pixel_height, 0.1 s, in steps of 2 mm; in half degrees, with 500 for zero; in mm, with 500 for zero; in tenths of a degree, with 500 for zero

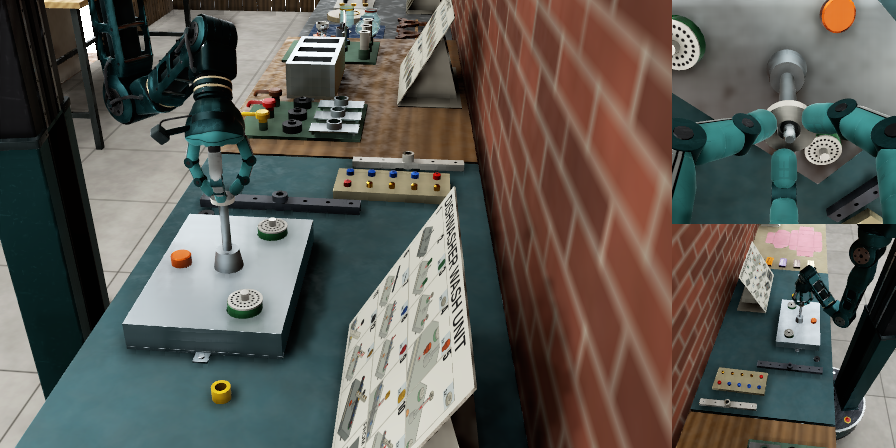R -191 505 1016, 0 100 0, -7 0 100, 24, tips 0 -15 151, 20 11 151, -20 12 151. Base. Camera 1504, 0 49 87, 100 0 0

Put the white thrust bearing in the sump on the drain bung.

R221192498500500500485t500508496i489494494m512493494 B500500500
